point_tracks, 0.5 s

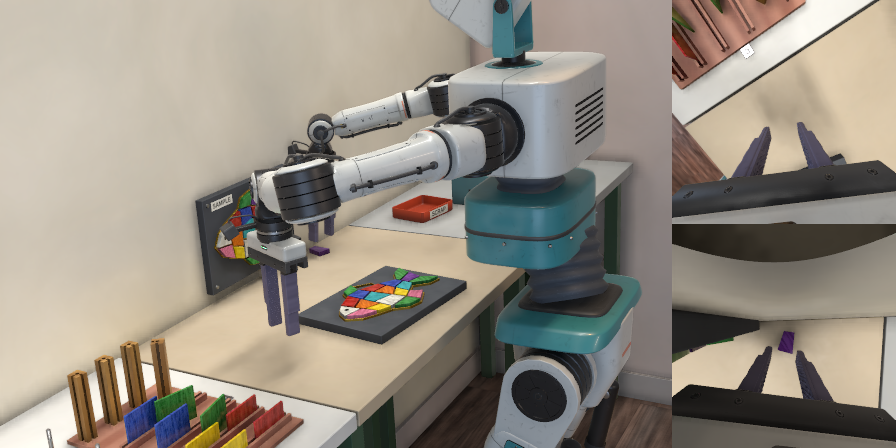R -35 22 2250, 0 93 36, 67 -27 69, 44. L -95 180 1702, 7 95 30, -58 -20 79, 49. Base. Camera 751, -8 -95 -30
0: (320.2, 184.8, 2.207)
1: (311.2, 235.7, 2.228)
2: (329.3, 228.4, 2.273)
10: (276.6, 260.1, 1.667)
11: (272.7, 316.8, 1.730)
12: (293.1, 327.6, 1.675)
base: (0.000, 0.000, 0.000)

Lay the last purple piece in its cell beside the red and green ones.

0: (320.1, 191.5, 2.218)
1: (311.4, 242.3, 2.238)
2: (328.1, 234.7, 2.285)
10: (276.5, 260.1, 1.667)
11: (272.7, 316.8, 1.730)
12: (293.1, 327.7, 1.675)
